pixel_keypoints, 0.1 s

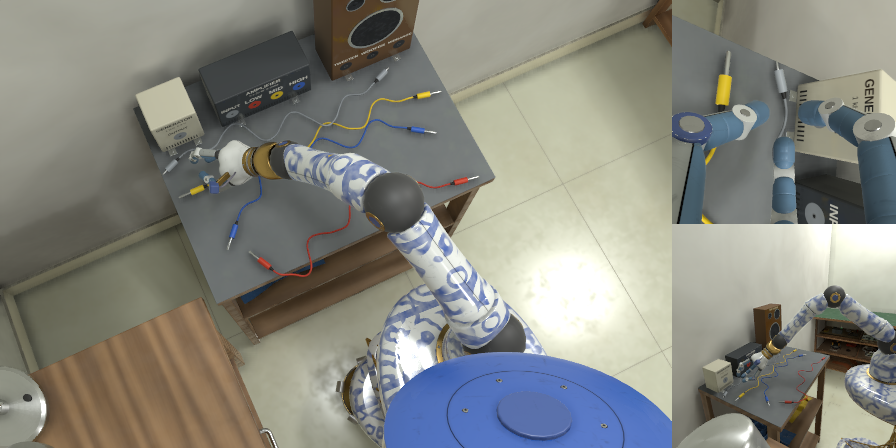R -285 -128 1583, -77 -2 64, -7 -99 -11, 27, tips 0 -21 147, 18 11 146, -18 11 146. Base. Camera 1570, 0 -29 -96

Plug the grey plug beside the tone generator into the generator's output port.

R401403503365428502361389502t500493500i506503500m494504500 B500500500
